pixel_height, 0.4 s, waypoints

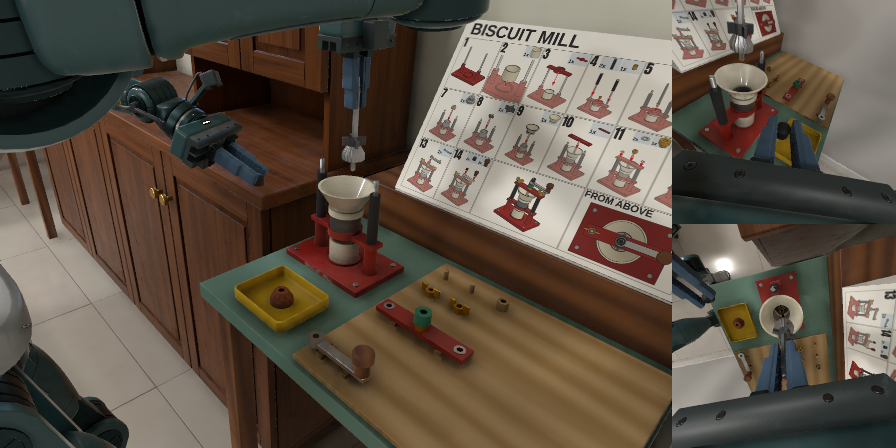R 35 175 730, 1 100 0, 73 -1 69, 7. L -117 287 702, 82 42 -38, -42 -1 -91, 17. Base. Camera 466, 2 47 88, 100 -3 0

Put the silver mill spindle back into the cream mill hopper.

R347133236500500500493 L254172179500500500483 B500500500
